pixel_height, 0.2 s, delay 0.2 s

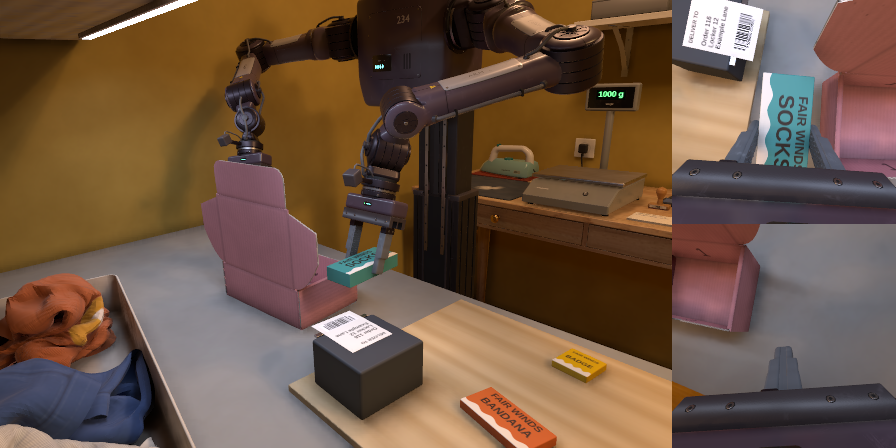R -235 281 1153, -4 93 -36, -88 14 45, 0. L 38 314 787, -24 94 -24, -70 0 71, 56. Base. Camera 442, -1 29 96, 100 4 0

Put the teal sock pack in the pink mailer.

R248201161500500500501 L317249129500499500497 B500500500
